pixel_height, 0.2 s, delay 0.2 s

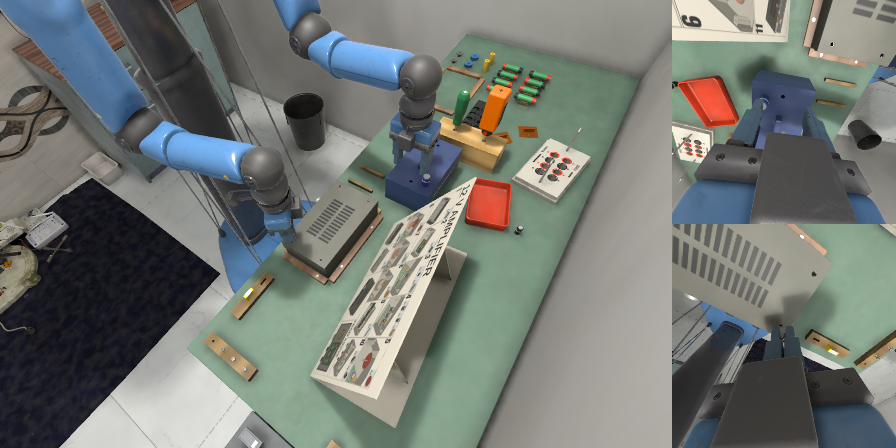R -171 668 417, 0 100 1, 8 1 -100, 8. L 118 620 568, 1 100 0, -81 1 59, 57. Base. Camera 780, -8 83 55, 100 9 0

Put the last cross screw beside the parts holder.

R261259118500485500492 L370167134500500500536 B500500500
